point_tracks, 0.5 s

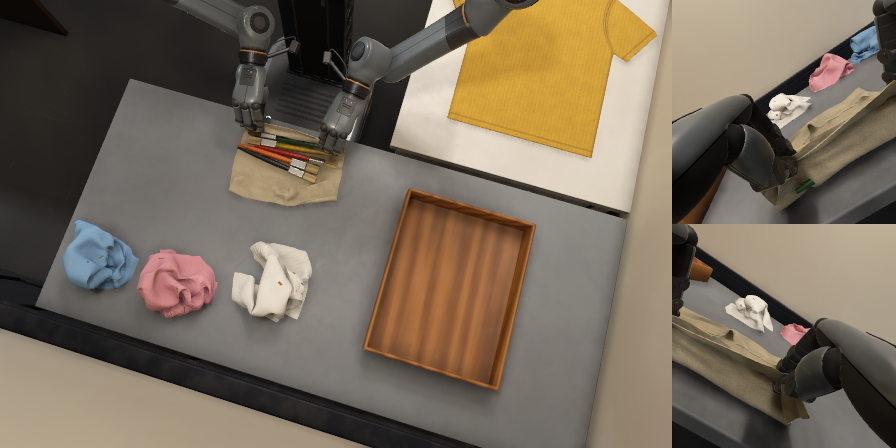R -182 -235 1175, 0 64 77, -22 75 -63, 0, tips 16 40 124, 24 51 125, 6 49 126, -13 48 121. L -26 -184 1166, -27 57 78, 30 -72 63, 0, tips 16 -31 123, 23 -45 123, 6 -45 124, -13 -48 121. Base. Camera 1165, 0 -20 -98
0: (251.0, 79.8, 1.083)
1: (259.2, 121.1, 1.182)
2: (256.5, 126.3, 1.169)
3: (0.016, 0.040, 0.124)
4: (0.024, 0.051, 0.125)
5: (0.006, 0.049, 0.126)
6: (-0.013, 0.048, 0.121)
10: (337.7, 106.2, 1.073)
11: (325.1, 141.9, 1.173)
12: (322.4, 147.2, 1.160)
13: (0.016, -0.031, 0.123)
14: (0.023, -0.045, 0.123)
15: (0.006, -0.045, 0.124)
16: (-0.013, -0.048, 0.121)
base: (0.000, 0.000, 0.000)

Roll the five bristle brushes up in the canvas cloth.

0: (245.0, 93.8, 1.067)
1: (256.1, 128.4, 1.174)
2: (253.4, 134.9, 1.164)
3: (0.020, 0.066, 0.113)
4: (0.023, 0.034, 0.118)
5: (0.006, 0.041, 0.121)
10: (331.4, 122.3, 1.055)
11: (322.0, 151.2, 1.164)
12: (319.1, 157.5, 1.154)
13: (0.019, -0.054, 0.115)
14: (0.022, -0.034, 0.118)
15: (0.006, -0.041, 0.121)
